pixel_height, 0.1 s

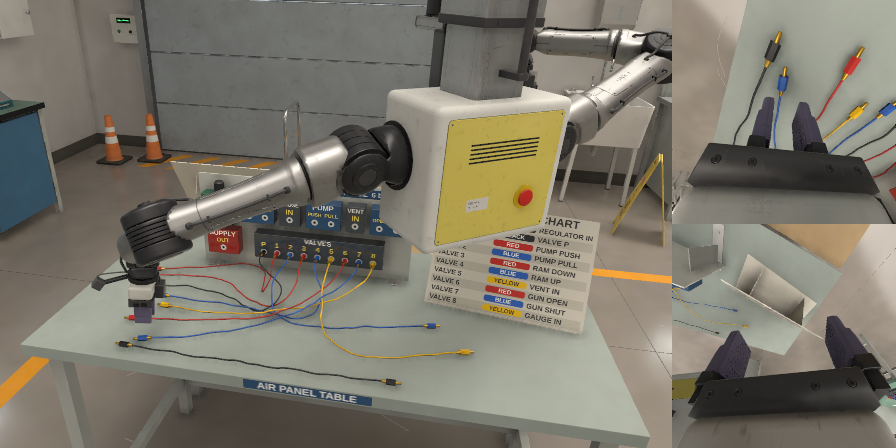R 500 302 1432, 0 100 0, 91 0 42, 94. L -452 752 1049, -10 99 -2, -13 0 99, 26. Base. Camera 828, 1 43 90, 100 -3 0

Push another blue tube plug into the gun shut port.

L145318062500500500500 B500500500
